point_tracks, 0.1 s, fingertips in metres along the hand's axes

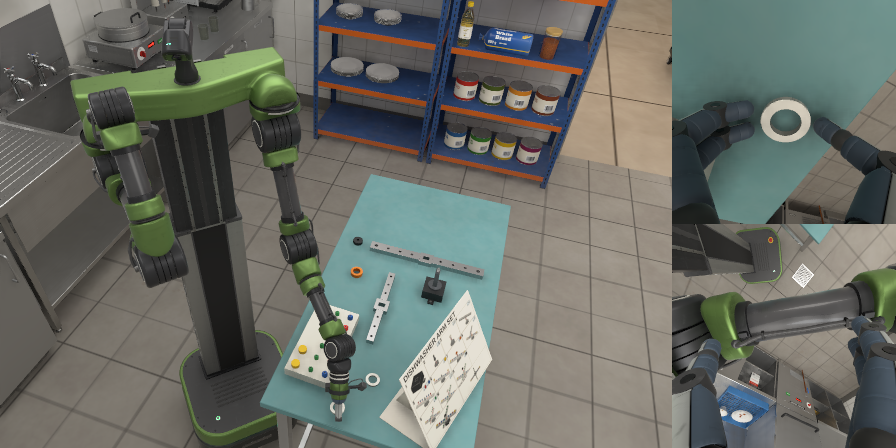R -486 -112 1272, -3 73 68, 42 62 -66, 126, tips 0 -75 146, 12 74 147, -12 74 147. L 6 586 1719, -3 74 68, 1 68 -74, 55, tips 0 37 135, 12 -35 135, -12 -35 136. Base. Camera 2451, 3 -74 -68
0: (118.0, 132.7, 1.191)
1: (125.2, 158.8, 1.320)
2: (135.8, 193.7, 1.224)
3 thumb: (0.000, -0.075, 0.146)
4 index: (0.012, 0.074, 0.147)
5 middle: (-0.012, 0.074, 0.147)
10: (338.0, 386.0, 1.638)
11: (336.9, 416.9, 1.692)
12: (336.6, 395.2, 1.747)
13 thumb: (0.000, 0.037, 0.135)
14 index: (0.012, -0.035, 0.135)
15 middle: (-0.012, -0.035, 0.136)
base: (0.000, 0.000, 0.000)

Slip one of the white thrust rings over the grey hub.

0: (118.1, 132.7, 1.191)
1: (125.2, 158.8, 1.320)
2: (135.8, 193.8, 1.224)
10: (337.9, 386.0, 1.638)
11: (336.9, 415.7, 1.695)
12: (336.6, 396.3, 1.744)
13 thumb: (0.000, 0.032, 0.130)
14 index: (0.012, -0.031, 0.130)
15 middle: (-0.012, -0.031, 0.131)
